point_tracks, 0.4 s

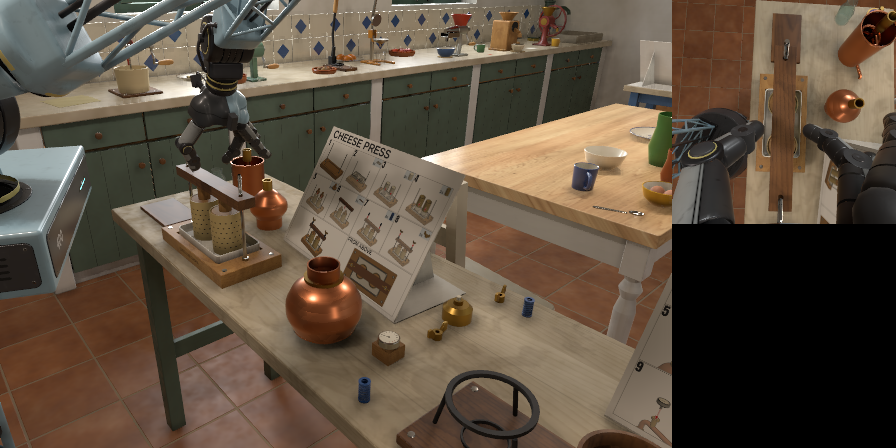R -268 -142 1142, -26 69 67, 78 -26 57, 52, tips 0 -39 176, 30 124 157, 0 36 178, -30 119 162. Camera 580, 0 -91 -42
0: (216.9, 110.9, 1.062)
1: (195.4, 160.6, 1.122)
2: (225.7, 154.2, 1.163)
3: (0.000, -0.039, 0.176)
4: (0.030, 0.124, 0.157)
5: (0.000, 0.036, 0.178)
6: (-0.030, 0.119, 0.162)

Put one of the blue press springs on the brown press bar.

0: (232.4, 100.5, 0.998)
1: (214.6, 151.7, 1.070)
2: (241.8, 147.1, 1.097)
3: (0.000, -0.031, 0.175)
4: (0.030, 0.122, 0.159)
5: (0.000, 0.025, 0.176)
6: (-0.030, 0.124, 0.158)
